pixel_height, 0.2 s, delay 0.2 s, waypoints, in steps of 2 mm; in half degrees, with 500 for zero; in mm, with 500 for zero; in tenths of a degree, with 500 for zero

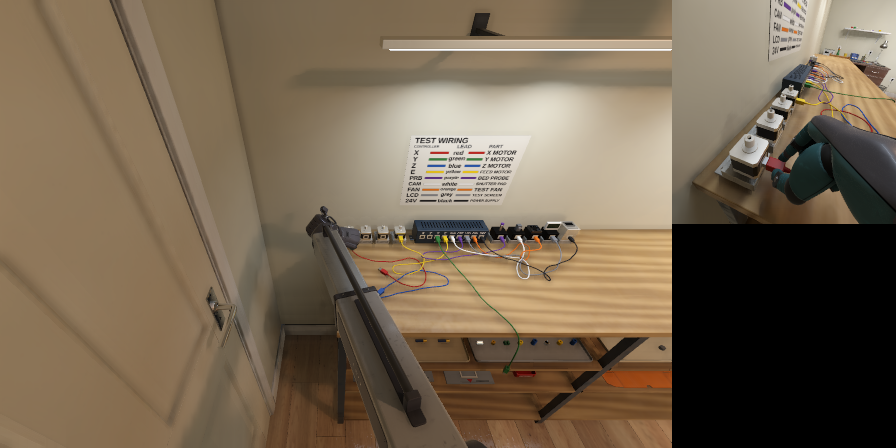R 52 809 878, -1 87 50, 100 1 1, 0, tips 15 37 121, 16 62 122, 7 32 71, -8 29 64, -17 30 57. Base. Camera 1704, 0 64 77, 100 0 0

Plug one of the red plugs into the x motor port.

R347238447500500500500t505527486i506470488m500500499r499500498l501500501 B500501500
